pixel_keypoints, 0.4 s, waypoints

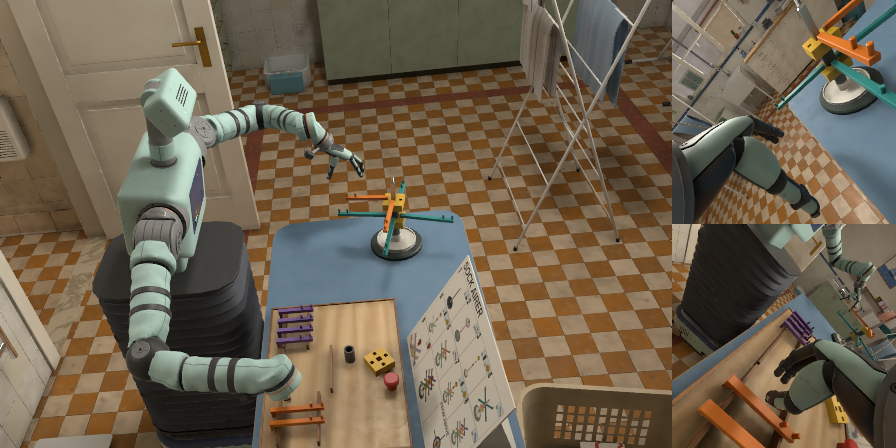R -108 382 1459, 11 78 62, -2 -62 78, 19, tips 13 23 104, 20 55 105, 5 55 105. L 28 -152 1997, 10 78 61, -99 9 5, 81, tips 13 10 103, 18 -89 104, 3 -90 105. Base. Camera 1256, -10 -78 -61

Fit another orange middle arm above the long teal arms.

R439714496447773497448756494t499501500i500500500m500500500 L504376500492428500524424500 B500500499
